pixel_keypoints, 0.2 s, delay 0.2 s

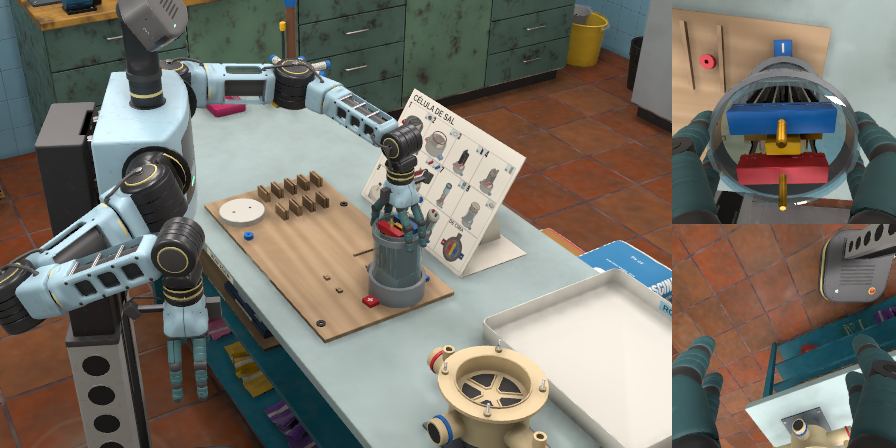R -227 219 1394, 0 84 54, -10 -53 84, 112, tips 19 -66 131, 19 66 131, -19 66 131, -19 -66 131. L 138 17 1978, 0 85 53, 59 43 -69, 110, tips 19 63 131, 19 -64 131, -19 -63 131, -19 62 132. Base. Camera 1248, 0 -85 -53

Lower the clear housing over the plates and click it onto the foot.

R350614500355749500358666500t500500500i500500500m500500500r500500500 L562447504576534507545500501t500466504i500553501m500555500r500445500 B500500500
